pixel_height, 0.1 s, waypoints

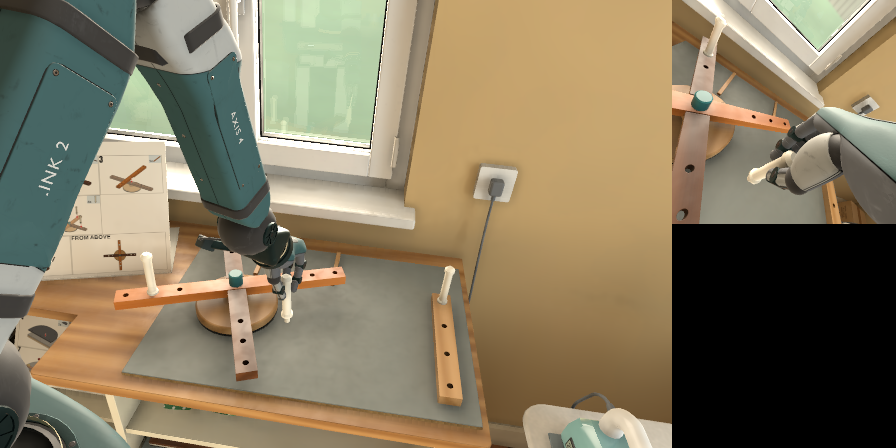R -52 542 630, 3 100 3, 43 -4 90, 10, tips 15 33 125, 24 57 126, 7 58 125. Base. Camera 706, 4 54 84, 100 -7 0

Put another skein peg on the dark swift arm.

R259292169500493500490t501504499i500499499m500499499 B501500500
